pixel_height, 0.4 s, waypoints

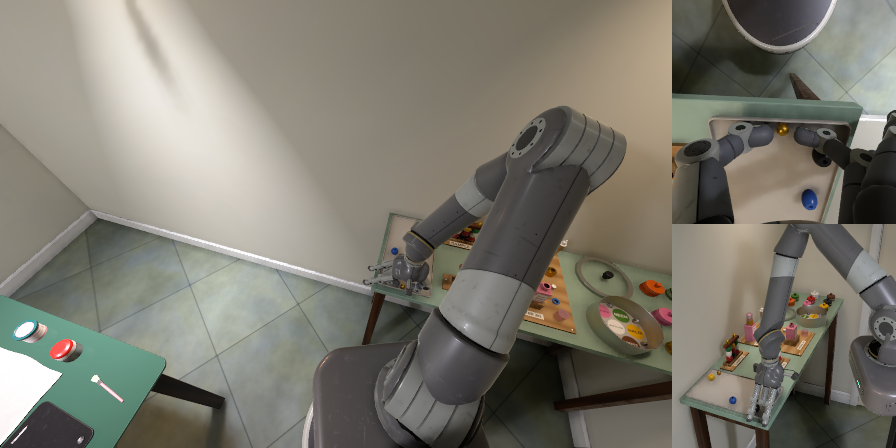R 236 876 426, 0 100 0, -95 0 30, 23, tips 0 -25 158, 30 125 157, 0 22 160, -30 121 160. Base. Camera 894, 0 78 63, 100 0 0

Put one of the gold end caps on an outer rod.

R402285016500500500499t500500500i500501500m500500500r500504496 B500500500
